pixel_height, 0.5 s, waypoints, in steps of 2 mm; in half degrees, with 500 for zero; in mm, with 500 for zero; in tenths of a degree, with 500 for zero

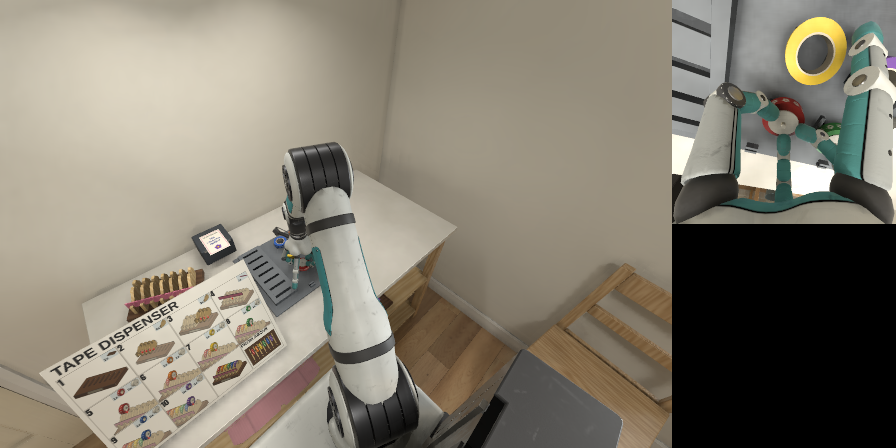R -122 786 641, 0 100 1, 99 0 15, 29, tips 0 -22 132, 100 -32 139, 13 18 132, -14 18 132, -103 -33 138. Base. Camera 1599, 0 68 74, 100 0 0

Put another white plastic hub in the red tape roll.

R302262407500500500504t500498500i500500499m501501500r499502500l501500500
